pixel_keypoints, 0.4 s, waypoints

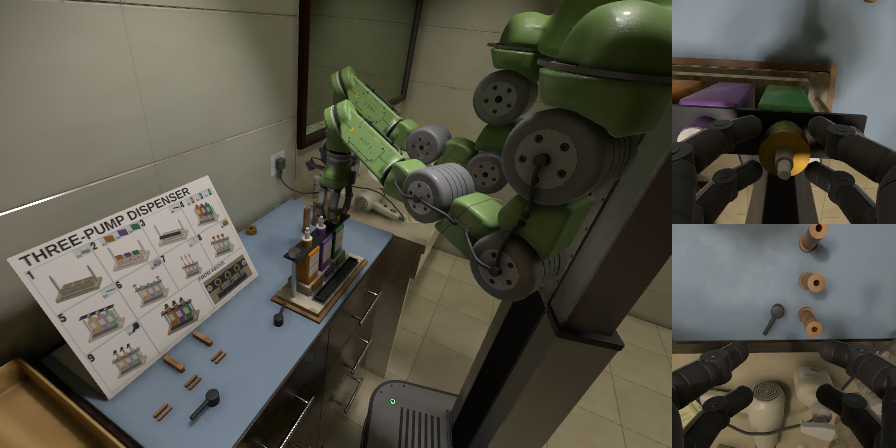R 8 -197 1123, -8 85 52, -88 -31 36, 49, tips 19 -32 146, 18 33 146, -18 32 146, -18 -32 146. L -6 -28 921, -8 84 53, 46 -44 77, 32, tips 19 24 147, 18 -24 146, -18 -24 146, -18 24 147. Base. Camera 650, 8 -85 -52

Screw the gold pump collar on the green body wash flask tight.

R505356500512414498492405501t500500500i500500500m500500500r500500500 L501423500500480493493487507t500493499i500507500m500506500r500492500 B500500500
